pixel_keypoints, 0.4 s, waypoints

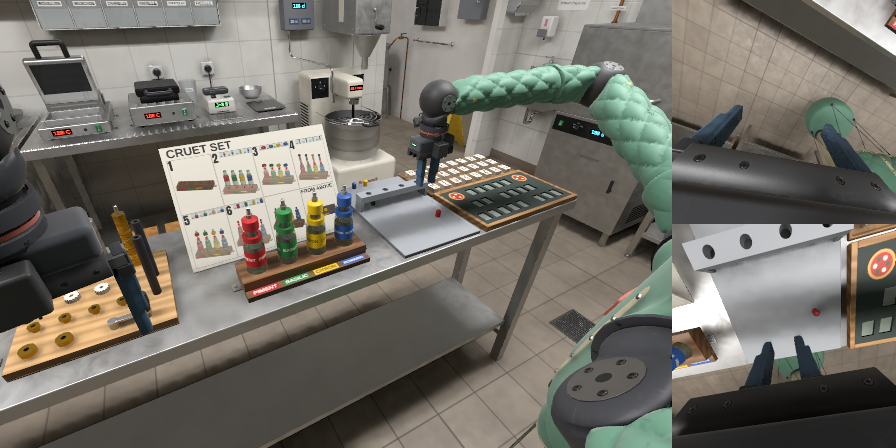R 241 -119 926, 0 84 54, 89 -25 39, 29. L -235 113 301, 0 84 54, 77 -35 54, 110. Base. Camera 1402, 0 -84 -54

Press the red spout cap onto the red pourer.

R610394567596455563609450562 L160526502311636501139760501 B500500500
